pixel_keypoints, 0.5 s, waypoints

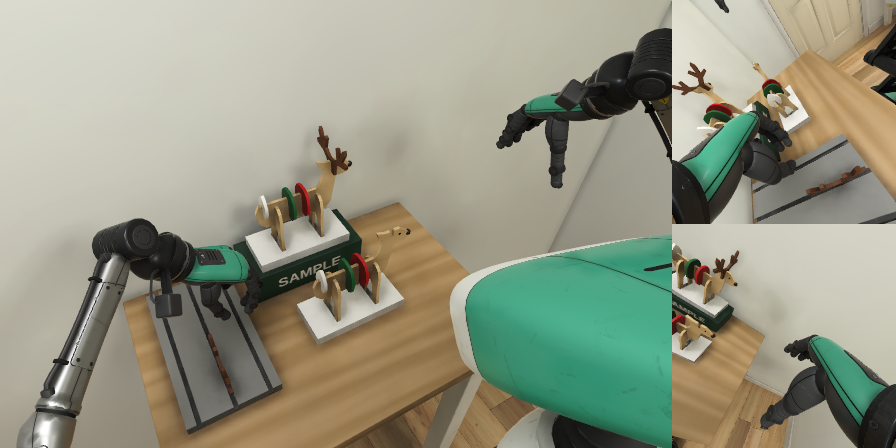R 307 -102 719, -2 73 68, -43 -62 65, 96, tips 15 -12 123, 21 106 124, 4 106 125, -13 107 122, -28 104 102. L -160 134 724, 1 72 70, -86 36 -35, 20, tips 15 -29 125, 23 -64 126, 6 -64 125, -10 -40 66, -22 -39 59. Base. Camera 730, 2 -73 -68

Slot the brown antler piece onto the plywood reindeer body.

R717298499718433500666376500 L358585504360665501387648504t500500500i500499500m500500500r500499499l500500500
